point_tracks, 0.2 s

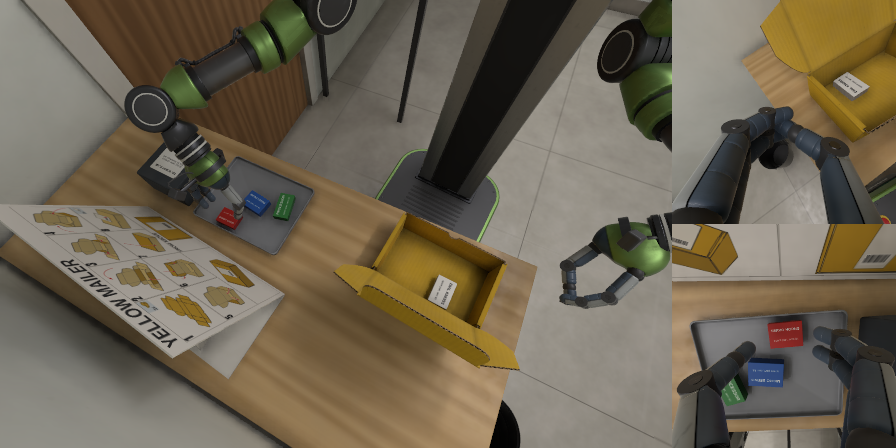R -253 -38 690, -5 57 82, -89 -39 22, 63, tips 0 -41 145, 12 40 147, -12 39 146. L 386 122 514, -59 75 31, -42 -61 68, 0, tips 0 -3 141, 12 1 144, -12 1 144. Base. Camera 670, -5 -41 -91
0: (204.9, 167.1, 0.592)
1: (236.4, 212.9, 0.681)
2: (206.1, 198.7, 0.700)
3: (0.000, -0.041, 0.145)
4: (0.012, 0.040, 0.147)
5: (-0.012, 0.039, 0.146)
10: (632.5, 244.2, 0.477)
11: (563.0, 292.4, 0.520)
12: (574.2, 301.7, 0.507)
13: (0.000, -0.003, 0.141)
14: (0.012, 0.001, 0.144)
15: (-0.012, 0.001, 0.144)
base: (0.000, 0.000, 0.000)

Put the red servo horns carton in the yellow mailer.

0: (210.7, 173.6, 0.603)
1: (238.8, 217.3, 0.696)
2: (207.5, 202.0, 0.710)
3: (0.000, -0.041, 0.146)
4: (0.012, 0.040, 0.146)
5: (-0.012, 0.040, 0.146)
10: (632.4, 244.2, 0.477)
11: (562.8, 292.4, 0.521)
12: (574.1, 301.8, 0.507)
13: (0.000, -0.021, 0.128)
14: (0.012, 0.018, 0.134)
15: (-0.012, 0.018, 0.134)
